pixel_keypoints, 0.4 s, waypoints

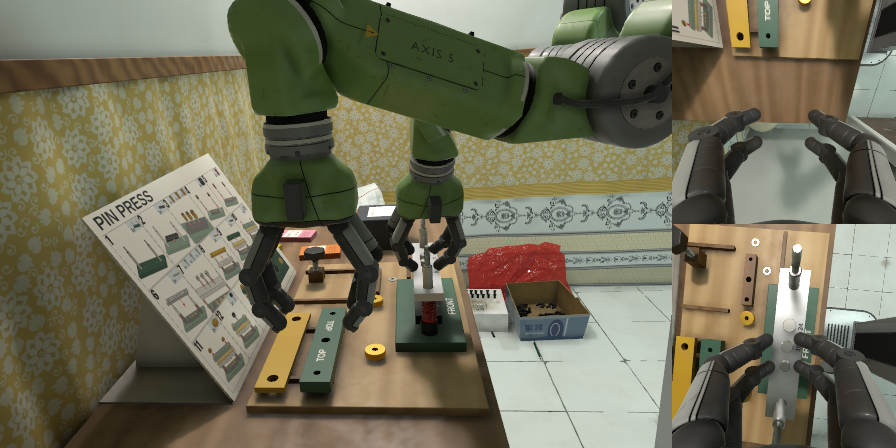R 136 47 786, 4 78 62, 100 -5 -1, 22, tips 18 -19 147, 18 19 146, -18 19 147, -18 -19 147. L -18 80 488, 8 95 31, 99 -4 -14, 52, tips 18 34 147, 18 -34 147, -18 -34 146, -18 34 147. Base. Camera 420, -9 -95 -31

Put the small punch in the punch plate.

R590405496573505496597504497t500500500i500500500m500500500r500501500 L467443499515623500446625499t500499500i500501500m500501500r500498500 B500500500
